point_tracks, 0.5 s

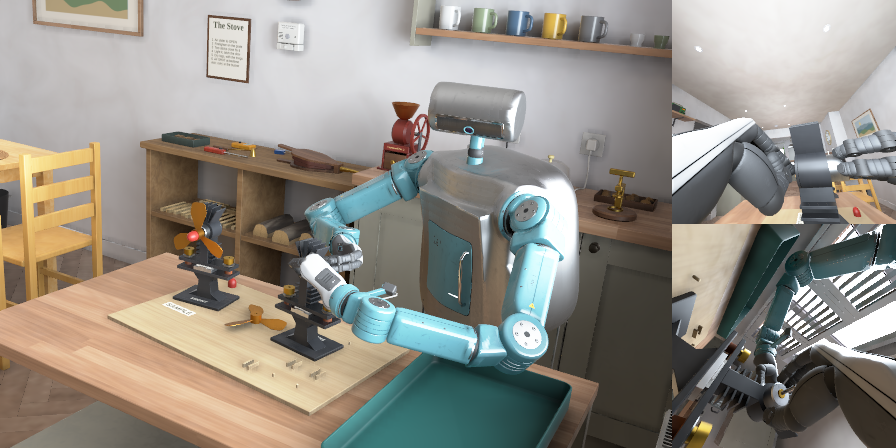R -25 87 1519, -65 16 -75, 75 -1 -66, 38, tips 15 20 125, 21 73 126, 4 73 125. L -70 99 1458, -44 9 89, 59 78 22, 0, tips 21 -44 80, 17 -48 124, 6 -43 74. Base. Camera 707, 7 -95 -29
0: (358.6, 253.6, 1.609)
1: (313.1, 263.9, 1.538)
2: (333.5, 264.6, 1.500)
3: (0.015, 0.020, 0.125)
4: (0.021, 0.073, 0.126)
5: (0.004, 0.073, 0.125)
10: (326.0, 270.1, 1.351)
11: (303.6, 275.4, 1.460)
12: (297.7, 267.9, 1.456)
13: (0.021, -0.044, 0.080)
14: (0.017, -0.048, 0.124)
15: (0.006, -0.043, 0.074)
base: (0.000, 0.000, 0.000)

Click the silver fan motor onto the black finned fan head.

0: (363.2, 251.3, 1.620)
1: (323.7, 262.5, 1.540)
2: (332.5, 262.8, 1.523)
3: (0.016, 0.044, 0.120)
4: (0.021, 0.055, 0.123)
5: (0.005, 0.060, 0.124)
10: (326.0, 270.0, 1.351)
11: (303.7, 275.4, 1.461)
12: (297.7, 267.9, 1.456)
13: (0.021, -0.044, 0.081)
